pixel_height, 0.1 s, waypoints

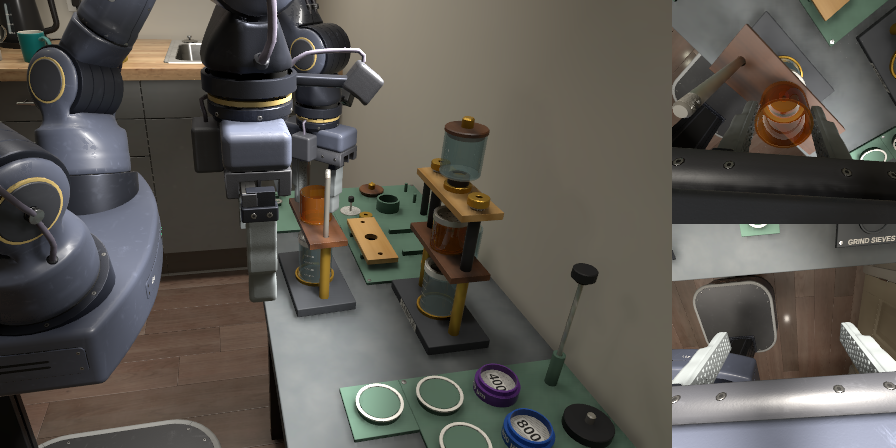R -61 231 385, 0 100 0, 22 0 -97, 110. L -17 345 728, 1 100 0, 84 -1 -54, 51. Base. Camera 503, 2 47 88, 100 -4 0

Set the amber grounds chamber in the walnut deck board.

R255245272500500500500 L315198157500499500515 B501500501
